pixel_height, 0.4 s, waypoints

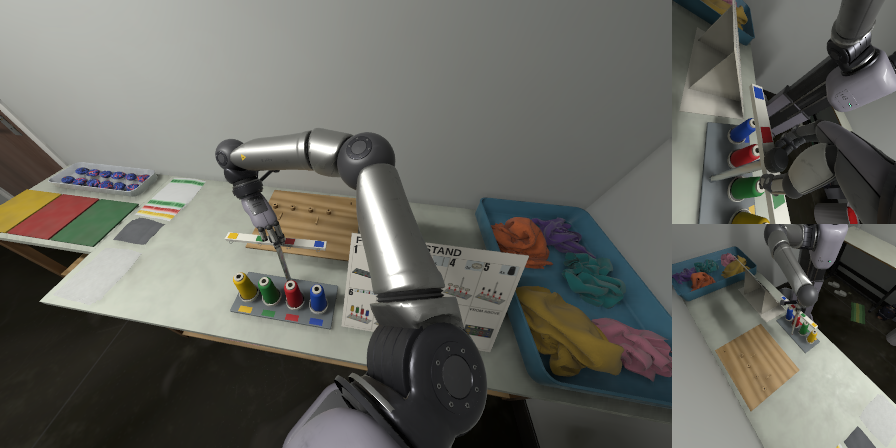R -155 441 349, -1 100 1, 54 1 -84, 38, tips 13 14 105, 20 64 106, 5 65 105, -9 34 55. Base. Head -45 49. Camera 714, 0 75 66, 100 0 0

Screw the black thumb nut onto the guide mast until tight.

R273234274500379499501t500500500i500500500m499500500r500500500 B500501500 E504499
